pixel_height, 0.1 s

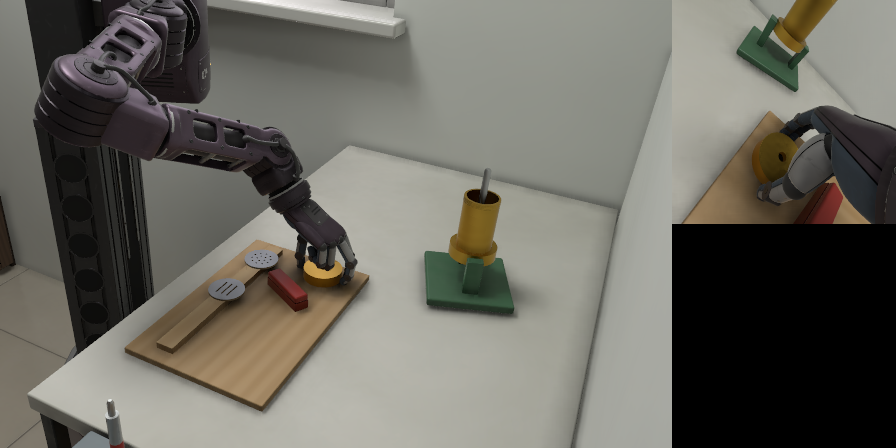R 12 545 819, 1 100 0, 90 0 -43, 63, tips 12 2 104, 20 77 105, 5 78 105, -8 34 55, -18 33 50. Base. Camera 569, 3 49 87, 100 -6 0

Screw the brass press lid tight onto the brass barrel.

R322268024500500500490t500506500i500495500m500495500r500500500l500500500 B500500500
